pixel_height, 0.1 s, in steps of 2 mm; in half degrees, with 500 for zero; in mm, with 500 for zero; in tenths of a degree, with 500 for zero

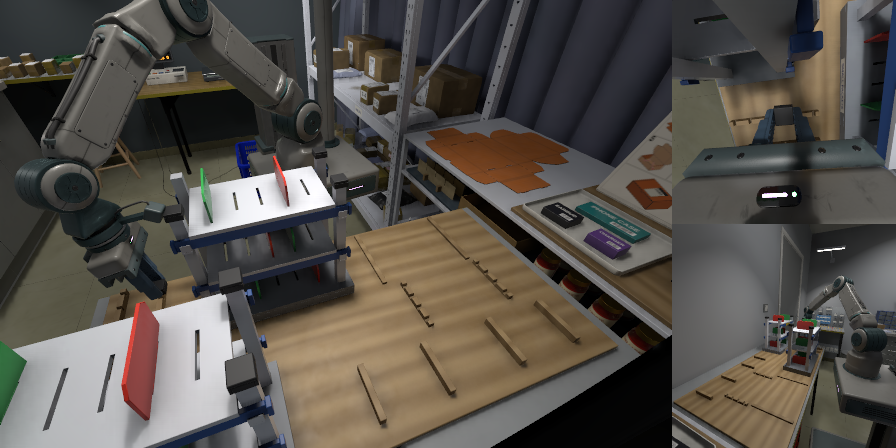R -337 436 366, 19 98 4, 29 -2 -96, 26. Base. Camera 1420, -1 63 78, 100 1 0

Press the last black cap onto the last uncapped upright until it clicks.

R148251523499500497490 B500500500
